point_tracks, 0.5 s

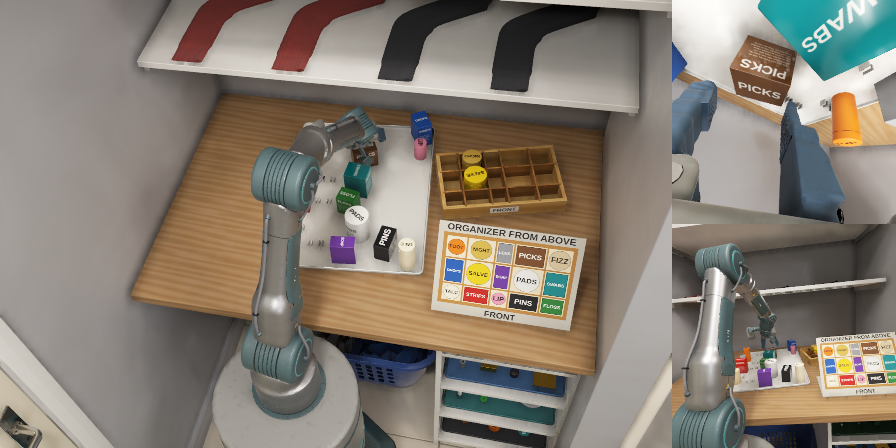R 35 -216 1979, -5 2 100, -98 21 -5, 75. Base. Camera 1526, -9 -60 -79
0: (351.7, 134.6, 1.859)
1: (366.1, 137.1, 1.981)
2: (330.7, 144.5, 1.976)
base: (0.000, 0.000, 0.000)

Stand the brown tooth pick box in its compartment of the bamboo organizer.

0: (353.4, 139.8, 1.875)
1: (365.0, 142.5, 1.997)
2: (335.1, 148.8, 1.992)
